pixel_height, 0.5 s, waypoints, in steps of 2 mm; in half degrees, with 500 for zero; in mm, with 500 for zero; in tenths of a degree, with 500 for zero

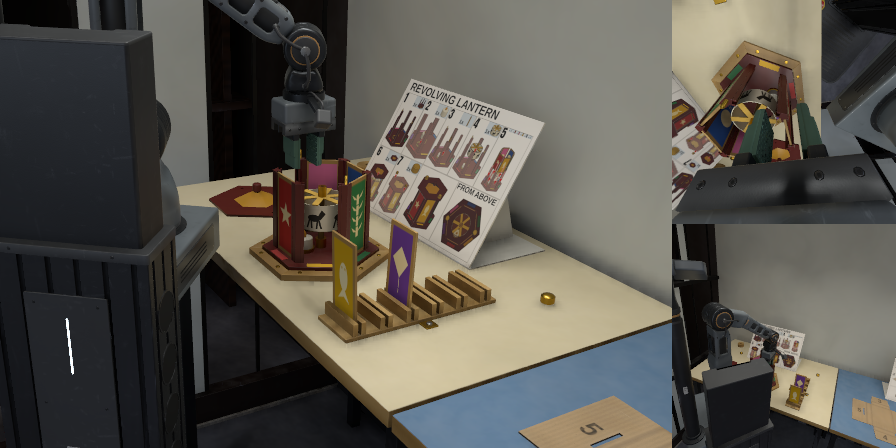R -46 422 1354, 0 100 1, -87 0 -50, 30. Base. Camera 1449, 1 37 93, 100 -2 0

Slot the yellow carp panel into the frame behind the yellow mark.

R344186515500499499500 B500500500
